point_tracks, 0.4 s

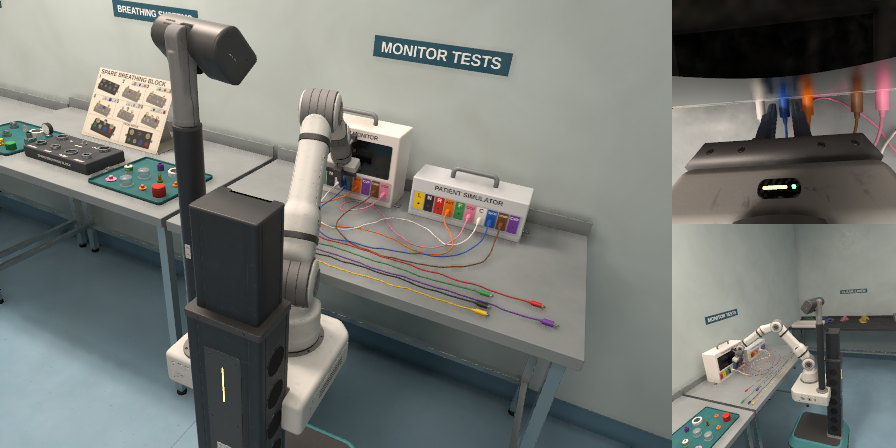R 34 -137 1692, 12 63 77, 90 26 -35, 20. Base. Camera 1557, 7 -88 -47
0: (341.0, 158.5, 1.600)
1: (339.5, 182.3, 1.699)
2: (349.9, 185.0, 1.685)
base: (0.000, 0.000, 0.000)

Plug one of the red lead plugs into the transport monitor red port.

0: (340.9, 157.1, 1.596)
1: (338.8, 180.9, 1.696)
2: (350.4, 183.9, 1.680)
